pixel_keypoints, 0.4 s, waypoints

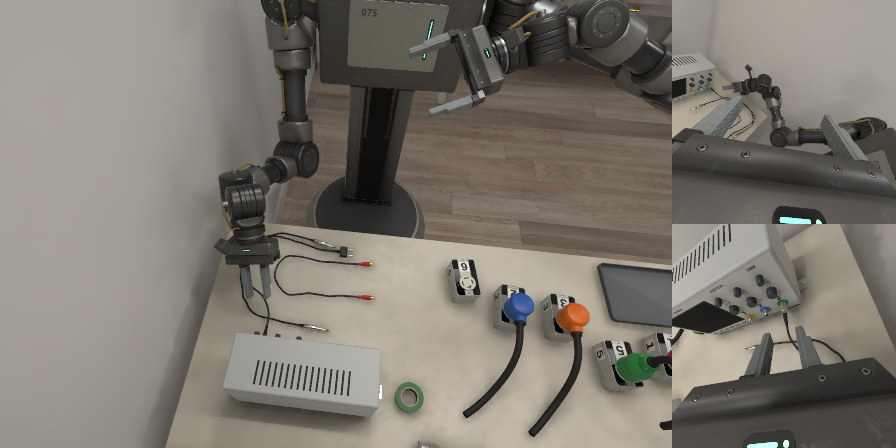R -176 154 892, 9 97 22, -96 3 26, 32. L 160 -256 709, -95 29 15, -26 -95 17, 110. Base. Camera 963, 1 -53 -85

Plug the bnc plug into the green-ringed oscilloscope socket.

done
